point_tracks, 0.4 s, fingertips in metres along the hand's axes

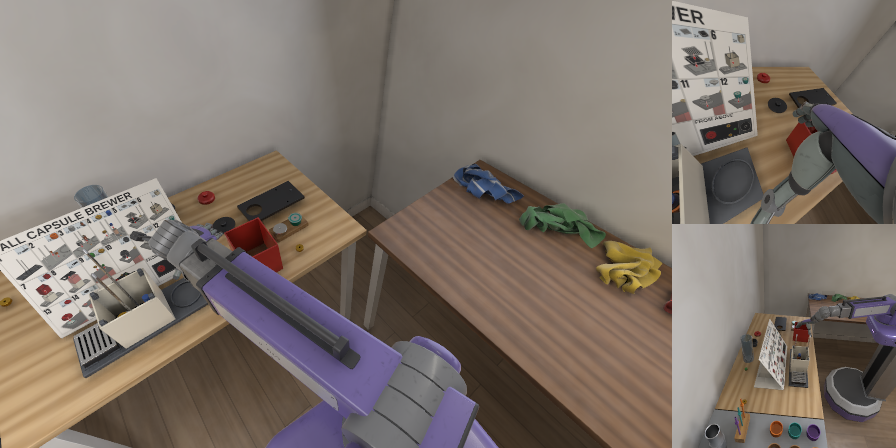R -389 83 872, -31 66 69, 18 -67 72, 93, tips 15 -31 109, 21 125 105, 4 126 108, -12 127 105, -30 120 82. Base. Camera 894, 0 -66 -75
0: (191.1, 224.9, 0.790)
1: (180.0, 270.1, 0.831)
2: (200.9, 239.1, 0.913)
3 thumb: (0.015, -0.031, 0.109)
4 index: (0.021, 0.125, 0.105)
5 middle: (0.004, 0.126, 0.108)
6 ring: (-0.012, 0.127, 0.105)
7 little: (-0.030, 0.120, 0.082)
base: (0.000, 0.000, 0.000)

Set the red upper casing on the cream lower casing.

0: (215.1, 218.4, 0.805)
1: (198.9, 257.8, 0.858)
2: (227.7, 231.7, 0.932)
3 thumb: (0.014, -0.032, 0.109)
